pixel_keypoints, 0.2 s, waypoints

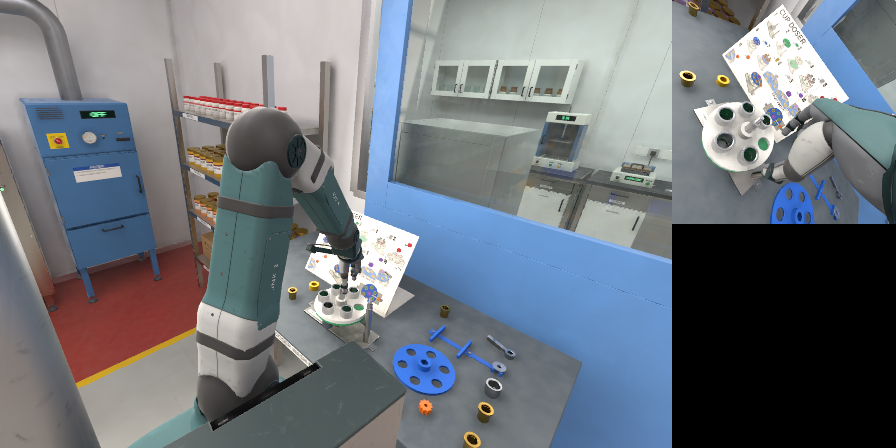R 40 167 916, -3 92 40, 40 -36 85, 36, tips 15 12 124, 15 82 126, 7 43 74. Base. Camera 729, 5 -91 -40

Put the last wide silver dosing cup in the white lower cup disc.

R559555454548620455560605457t500500500m500500500 B500500500
